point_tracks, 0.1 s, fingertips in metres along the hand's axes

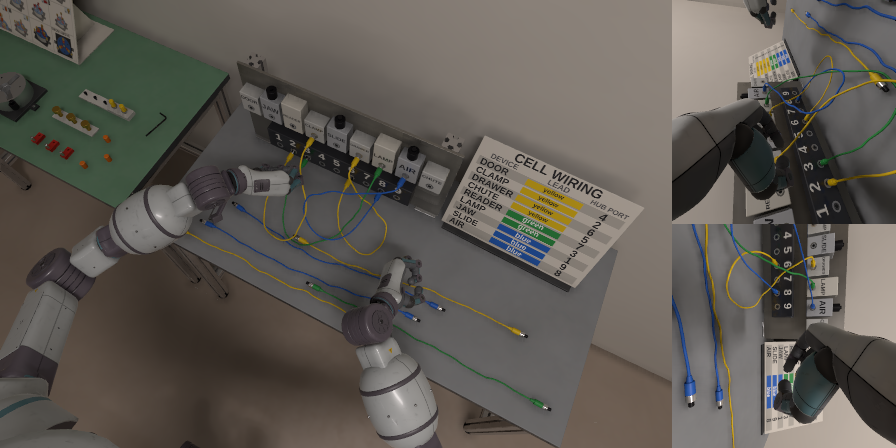R 216 148 1160, 78 16 60, -8 -93 35, 6, tips 24 39 133, 26 77 135, 9 54 93. L -142 -148 1243, 18 -47 86, -98 -18 11, 6, tips 24 -39 133, 26 -78 135, 9 -54 92. Base. Camera 1279, 0 -42 -91
0: (386.8, 277.2, 1.088)
1: (421.5, 286.7, 1.156)
2: (420.0, 276.7, 1.165)
3 thumb: (0.024, 0.039, 0.133)
4 index: (0.026, 0.077, 0.135)
5 middle: (0.009, 0.054, 0.093)
10: (268.9, 186.2, 1.140)
11: (277.9, 167.4, 1.244)
12: (287.2, 169.0, 1.242)
13 thumb: (0.024, -0.039, 0.133)
14 index: (0.026, -0.078, 0.135)
15 middle: (0.009, -0.054, 0.092)
base: (0.000, 0.000, 0.000)

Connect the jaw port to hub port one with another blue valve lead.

0: (389.8, 276.6, 1.104)
1: (423.9, 289.4, 1.168)
2: (423.4, 279.5, 1.177)
3 thumb: (0.024, 0.040, 0.133)
5 middle: (0.008, 0.055, 0.093)
10: (267.0, 193.1, 1.152)
11: (269.9, 173.8, 1.256)
12: (279.5, 173.9, 1.255)
14 index: (0.026, -0.077, 0.135)
